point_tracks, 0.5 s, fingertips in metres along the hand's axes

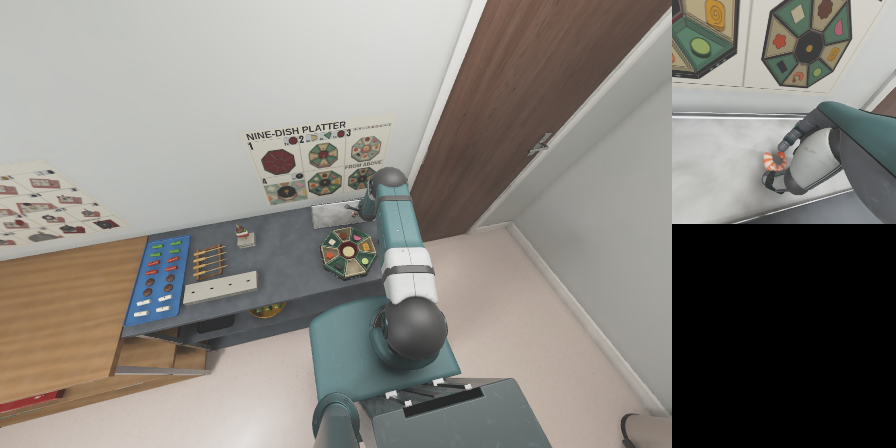R 103 -63 1185, -35 38 86, 44 -74 50, 19, tips 15 22 125, 15 69 126, 6 43 74. Base. Camera 985, 0 -56 -83
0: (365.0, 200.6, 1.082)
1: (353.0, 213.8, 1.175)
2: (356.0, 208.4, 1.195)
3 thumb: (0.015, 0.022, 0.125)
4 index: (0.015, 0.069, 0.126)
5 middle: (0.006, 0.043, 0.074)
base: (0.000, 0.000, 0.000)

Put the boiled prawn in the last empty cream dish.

0: (365.0, 200.6, 1.082)
1: (353.6, 212.8, 1.178)
2: (355.5, 209.4, 1.191)
3 thumb: (0.015, 0.030, 0.123)
4 index: (0.015, 0.062, 0.124)
5 middle: (0.007, 0.044, 0.074)
